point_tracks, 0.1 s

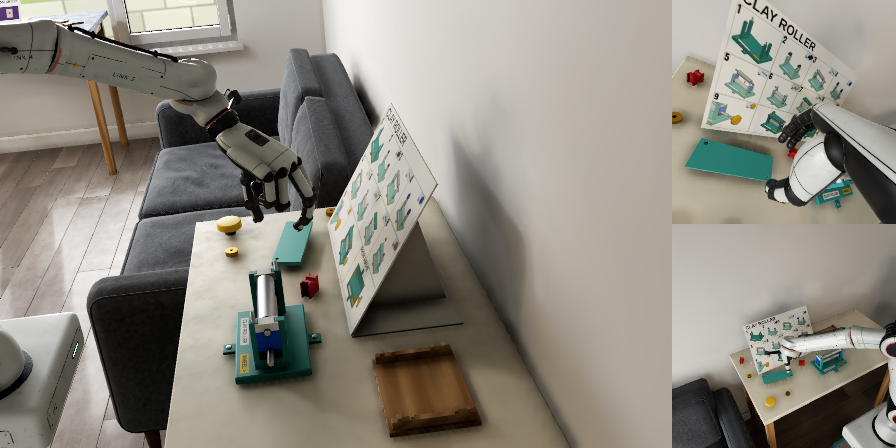R -110 -16 1424, 8 89 44, 92 11 -39, 72, tips 21 20 177, 34 114 178, 9 113 178, -14 57 94, -31 55 85. Base. Camera 730, -8 -89 -45
0: (270.6, 156.6, 1.371)
1: (257.2, 212.3, 1.442)
2: (299.7, 217.2, 1.406)
3: (0.021, 0.020, 0.177)
4: (0.034, 0.114, 0.178)
5: (0.009, 0.113, 0.178)
6: (-0.014, 0.057, 0.094)
7: (-0.031, 0.055, 0.085)
base: (0.000, 0.000, 0.000)

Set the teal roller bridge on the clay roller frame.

0: (275.4, 162.2, 1.409)
1: (260.2, 217.2, 1.476)
2: (304.4, 219.6, 1.451)
4: (0.034, 0.113, 0.178)
7: (-0.030, 0.055, 0.085)
